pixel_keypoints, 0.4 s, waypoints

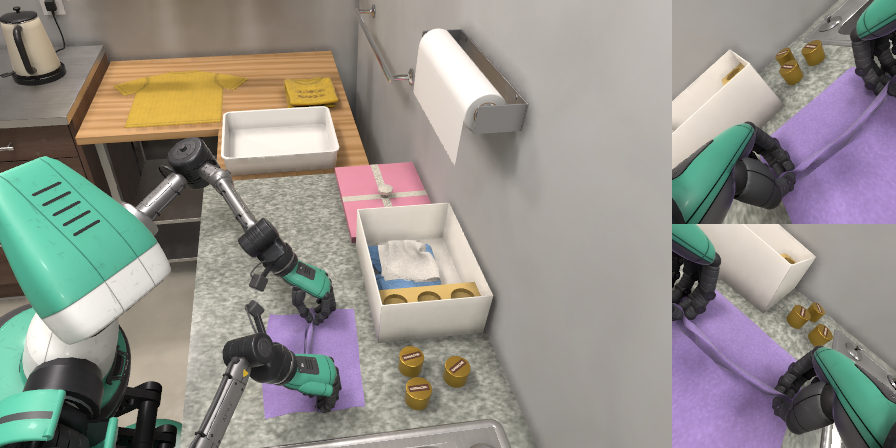R -37 312 989, 1 72 69, 97 -16 16, 0, tips 16 39 122, 21 53 124, 4 53 124, -13 50 122, -28 52 109. L -48 199 1126, 0 81 58, -100 -6 8, 0, tips 16 -40 122, 21 -54 124, 5 -56 124, -12 -52 122, -27 -54 109. Base. Camera 890, 0 -77 -64

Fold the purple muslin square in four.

R476677475473734478484730478t500504499i500497499m500500499r500500500l500500500 L474557479472623480478624480t500498499i500501500m500501500l500500500
